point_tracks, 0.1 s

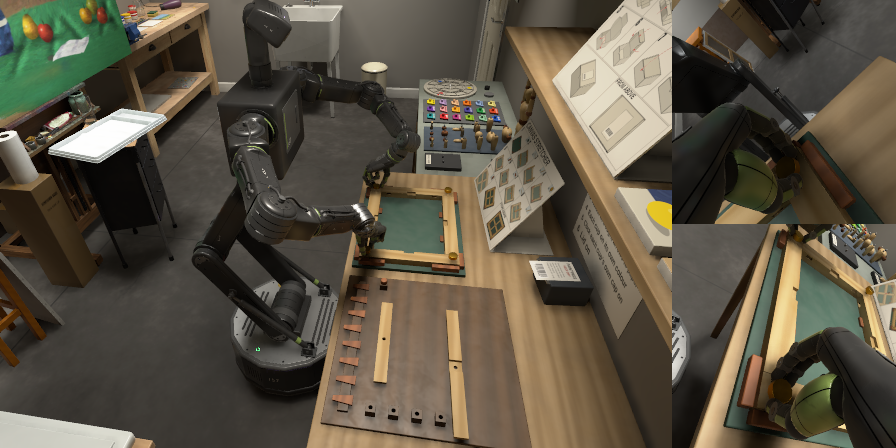R 91 76 1329, 2 79 61, 39 -57 72, 18, tips 16 32 123, 24 64 125, 6 66 125, -10 43 56, -22 42 51. L 153 -148 1610, 3 80 60, 94 18 -28, 17, tips 17 -32 124, 24 -63 125, 6 -66 125, -10 -43 56, -22 -42 51. Base. Camera 926, -3 -79 -61
0: (365.6, 216.5, 1.255)
1: (362.5, 251.7, 1.315)
2: (366.8, 244.0, 1.343)
3: (0.016, 0.032, 0.123)
4: (0.024, 0.064, 0.125)
5: (0.006, 0.066, 0.125)
6: (-0.010, 0.043, 0.056)
7: (-0.022, 0.042, 0.051)
10: (377.4, 154.2, 1.538)
11: (381.3, 183.9, 1.605)
12: (371.5, 182.3, 1.615)
13: (0.017, -0.032, 0.124)
14: (0.024, -0.063, 0.125)
15: (0.006, -0.066, 0.125)
16: (-0.010, -0.043, 0.056)
17: (-0.022, -0.042, 0.051)
base: (0.000, 0.000, 0.000)

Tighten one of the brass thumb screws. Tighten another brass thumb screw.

0: (365.5, 217.1, 1.253)
1: (363.3, 250.6, 1.319)
2: (366.4, 246.0, 1.335)
3: (0.017, 0.048, 0.118)
4: (0.022, 0.053, 0.122)
5: (0.006, 0.055, 0.121)
6: (-0.010, 0.042, 0.056)
7: (-0.021, 0.041, 0.052)
10: (377.4, 154.7, 1.535)
11: (379.3, 184.0, 1.605)
12: (373.6, 182.8, 1.613)
13: (0.014, -0.050, 0.118)
14: (0.023, -0.056, 0.122)
15: (0.005, -0.056, 0.121)
16: (-0.011, -0.042, 0.056)
17: (-0.021, -0.042, 0.051)
